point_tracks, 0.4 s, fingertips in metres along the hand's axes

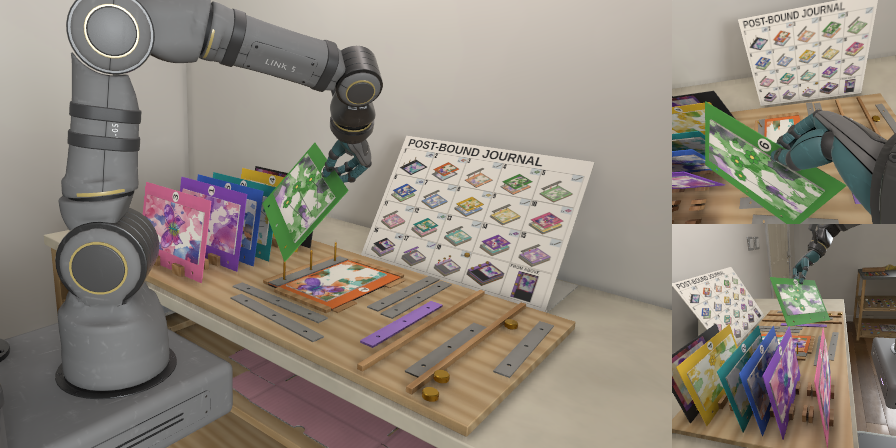R -11 -85 946, -64 48 60, 77 35 53, 0, tips 14 37 104, 18 45 105, 4 43 105. Base. Camera 1254, 5 -96 -28
0: (377.1, 131.6, 0.874)
1: (323.7, 170.3, 0.941)
2: (332.9, 175.1, 0.951)
3 thumb: (0.014, 0.037, 0.104)
4 index: (0.018, 0.045, 0.105)
5 middle: (0.004, 0.043, 0.105)
base: (0.000, 0.000, 0.000)

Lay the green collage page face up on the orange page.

0: (404.2, 161.1, 0.856)
1: (348.1, 180.2, 0.940)
2: (355.8, 188.5, 0.947)
3 thumb: (0.019, 0.068, 0.084)
4 index: (0.016, 0.023, 0.093)
5 middle: (0.004, 0.030, 0.098)
